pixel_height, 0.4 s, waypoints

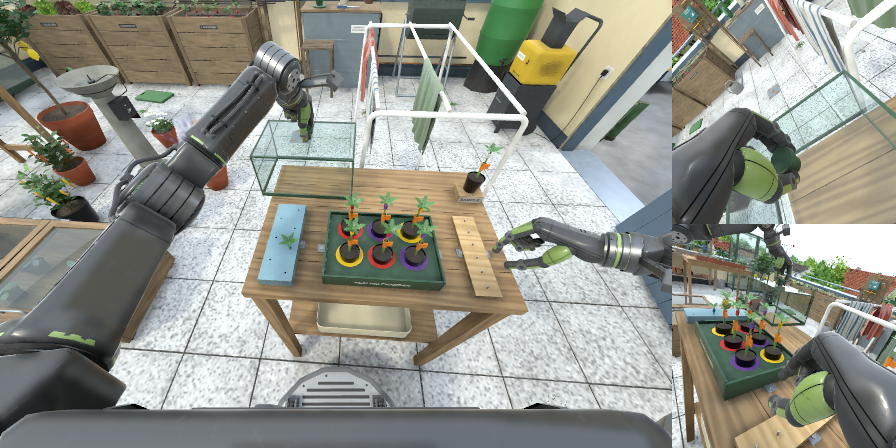R 344 429 255, -57 82 2, -53 -39 75, 10, tips 15 29 124, 15 65 125, 6 43 74, -10 40 66, -21 39 59. L -81 359 595, 1 100 4, -6 4 -100, 18, tips 15 -29 124, 24 -62 126, 6 -62 125, -10 -40 60, -21 -40 54. Base. Head 0 52. Camera 549, 0 78 62, 100 0 0

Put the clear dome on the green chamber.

R505255121500500500499t500499500i500500500m500500500r500500500l500500500 L302099277500500500485t502486496i498509497m500506498r500499497l500499497 B500500500 E500500
